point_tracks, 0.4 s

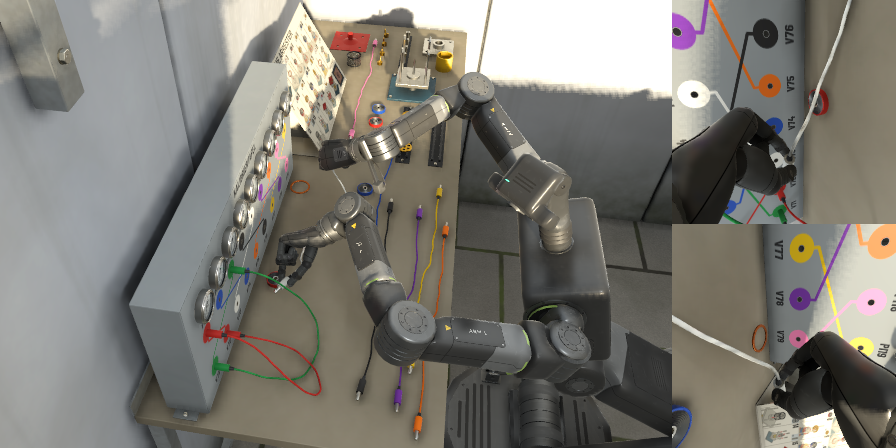R -14 -162 1717, -13 -1 99, -98 17 -12, 3, tips 14 34 124, 16 59 125, 7 45 63, -10 43 56, -22 41 51. L -110 122 1429, -37 93 3, 82 35 -45, 3, tips 14 -34 124, 16 -58 126, 6 -45 63, -10 -41 57, -22 -41 51. Base. Camera 1182, 0 -71 -71
0: (335.6, 159.0, 1.598)
1: (334.0, 162.3, 1.718)
2: (325.8, 163.6, 1.715)
3: (0.014, 0.034, 0.124)
4: (0.016, 0.059, 0.125)
5: (0.007, 0.045, 0.063)
6: (-0.010, 0.043, 0.056)
7: (-0.022, 0.041, 0.051)
10: (305.6, 227.6, 1.425)
11: (289.9, 279.2, 1.424)
12: (281.9, 275.3, 1.434)
13: (0.014, -0.034, 0.124)
14: (0.016, -0.058, 0.126)
15: (0.006, -0.045, 0.063)
16: (-0.010, -0.041, 0.057)
17: (-0.022, -0.041, 0.051)
base: (0.000, 0.000, 0.000)

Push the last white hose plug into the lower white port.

0: (336.8, 163.4, 1.517)
1: (326.1, 171.0, 1.634)
2: (319.3, 173.8, 1.628)
3: (0.016, 0.048, 0.120)
4: (0.018, 0.046, 0.121)
6: (-0.010, 0.043, 0.055)
7: (-0.021, 0.041, 0.051)
10: (312.0, 224.6, 1.384)
11: (288.4, 273.9, 1.395)
12: (283.3, 269.3, 1.408)
13: (0.016, -0.046, 0.121)
14: (0.018, -0.046, 0.121)
16: (-0.010, -0.042, 0.056)
17: (-0.021, -0.041, 0.051)
